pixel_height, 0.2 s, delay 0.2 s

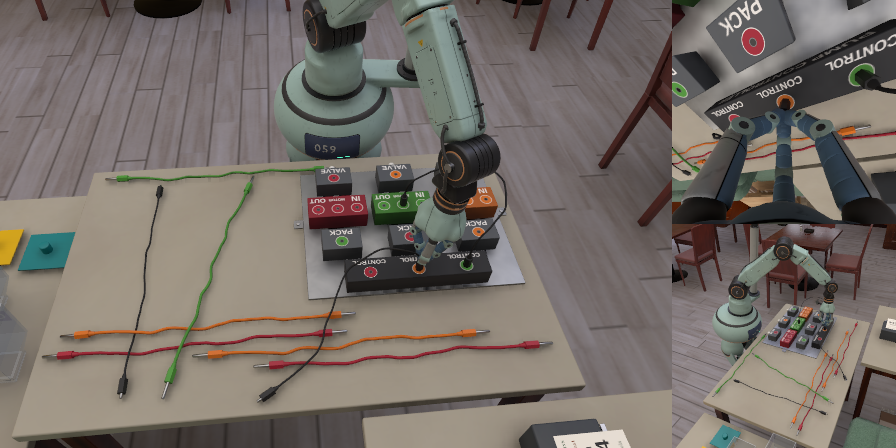R 184 789 593, -14 99 -2, 63 8 -77, 0, tips 0 -6 147, 3 4 148, -7 4 148. Base. Camera 884, 1 76 65, 100 -1 0

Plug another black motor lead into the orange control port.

R422258080501500500500t500509496i492493494m511494494 B500500500
